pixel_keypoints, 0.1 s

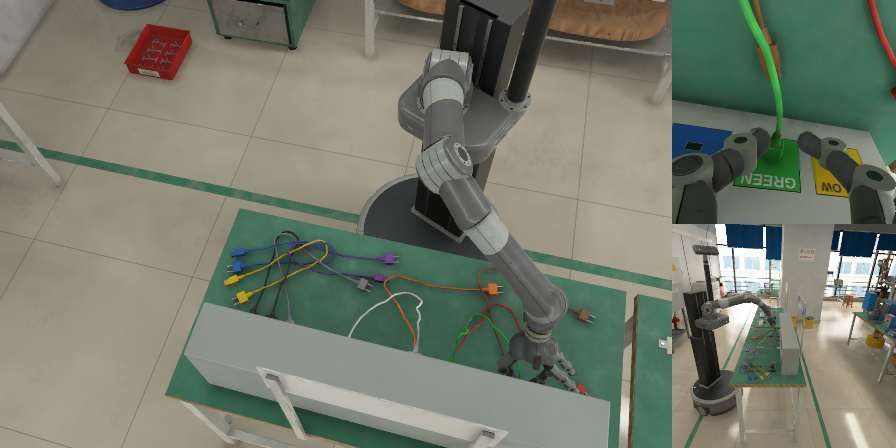R 481 399 1578, 1 78 62, 99 7 -10, 25, tips 0 -25 176, 30 124 158, 0 23 178, -30 124 157. Base. Camera 2471, -5 -49 -87

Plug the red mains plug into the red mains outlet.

R706673491689720490710718492t500496500i500501499m500503500r500500500 B500500500
